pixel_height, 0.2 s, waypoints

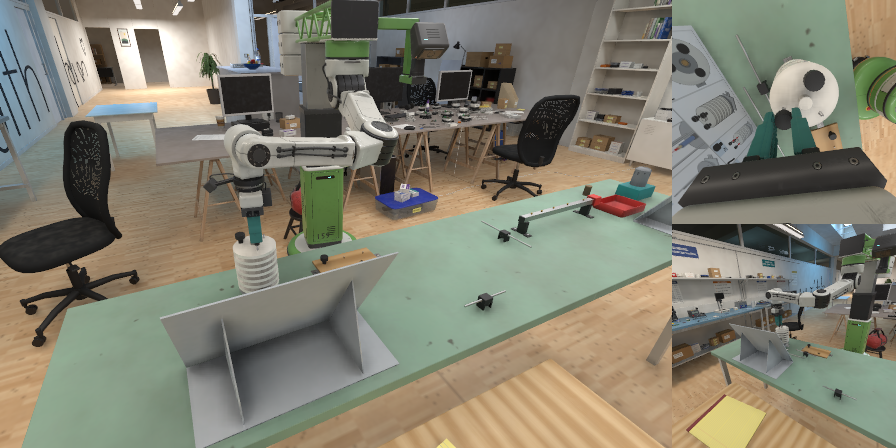R -197 407 741, 0 100 1, -24 -1 97, 23. Base. Camera 616, 0 45 89, 100 0 0

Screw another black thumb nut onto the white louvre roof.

R255237199500495500477 B500500500
